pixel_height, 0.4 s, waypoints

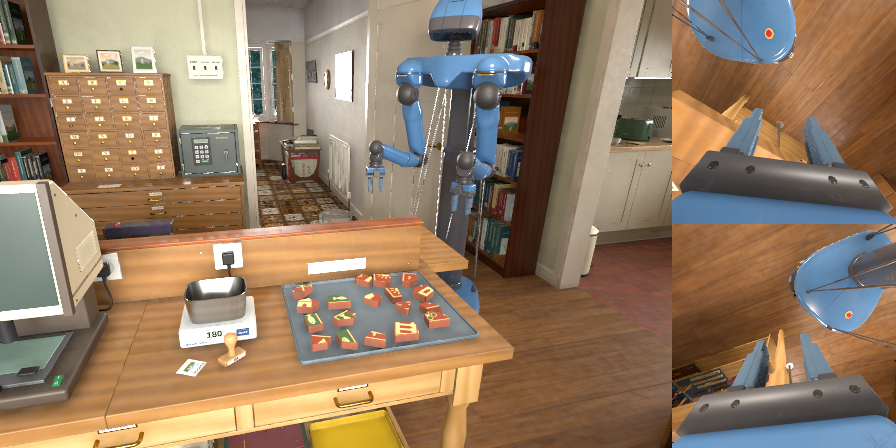R 208 550 2077, 0 100 0, 100 0 8, 46. L 560 546 1718, 0 100 -1, 66 -1 -75, 59. Base. Camera 642, 0 34 94, 100 0 0

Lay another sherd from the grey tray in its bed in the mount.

R374189093500500500500 L460209095500500500500 B516569474
